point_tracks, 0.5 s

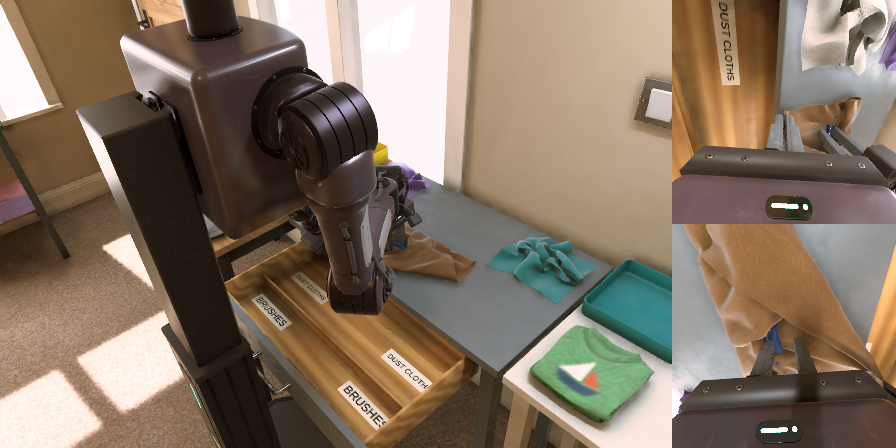R 151 47 1243, 17 70 70, -76 54 -36, 28. L 16 64 1214, 43 53 73, 66 -74 14, 3. Base. Camera 1613, -10 -80 -59
0: (390.0, 207.8, 1.159)
1: (400.9, 236.4, 1.252)
2: (387.4, 246.9, 1.234)
10: (319.4, 223.4, 1.127)
11: (344.5, 245.4, 1.216)
12: (338.4, 252.3, 1.213)
base: (0.000, 0.000, 0.000)

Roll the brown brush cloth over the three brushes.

0: (392.0, 210.6, 1.157)
1: (402.7, 239.4, 1.249)
2: (389.1, 249.8, 1.231)
10: (319.4, 223.4, 1.127)
11: (344.6, 245.2, 1.216)
12: (338.2, 252.5, 1.213)
